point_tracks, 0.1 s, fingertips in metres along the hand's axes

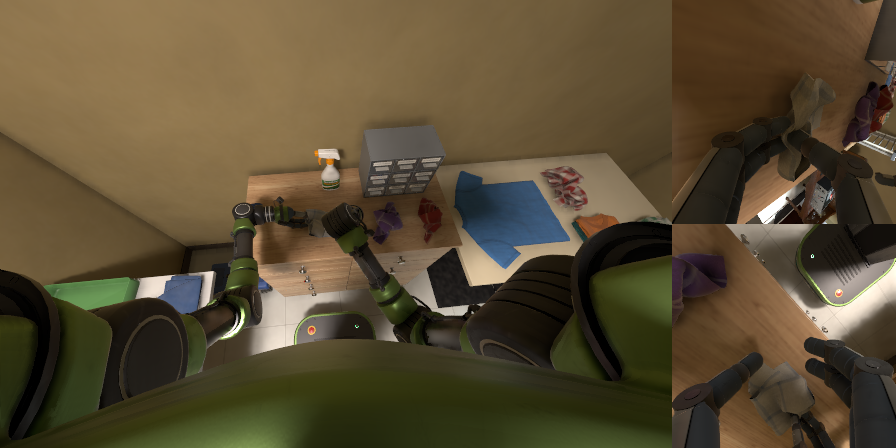R 45 38 808, -2 45 89, -54 75 -39, 41, tips 0 -30 146, 12 28 147, -12 28 146. L -126 -8 923, 66 23 71, 72 -43 -54, 0, tips 0 11 145, 12 -2 146, -12 -2 146. Base. Camera 1015, 0 -46 -89
0: (350.0, 218.0, 0.700)
1: (351.7, 227.2, 0.819)
2: (343.0, 240.1, 0.796)
3 thumb: (0.000, -0.030, 0.146)
4 index: (0.012, 0.028, 0.147)
5 middle: (-0.012, 0.028, 0.146)
10: (280.0, 213.6, 0.838)
11: (306.0, 220.0, 0.918)
12: (302.9, 222.1, 0.929)
13 thumb: (0.000, 0.011, 0.145)
14 index: (0.012, -0.002, 0.146)
15 middle: (-0.012, -0.002, 0.146)
base: (0.000, 0.000, 0.000)

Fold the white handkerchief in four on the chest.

0: (347.9, 217.8, 0.701)
1: (350.5, 227.2, 0.820)
2: (341.7, 240.2, 0.797)
5 middle: (-0.012, 0.029, 0.146)
10: (276.9, 215.4, 0.844)
11: (303.2, 221.3, 0.924)
12: (300.1, 223.4, 0.935)
13 thumb: (0.000, -0.009, 0.135)
14 index: (0.012, 0.013, 0.138)
15 middle: (-0.012, 0.014, 0.137)
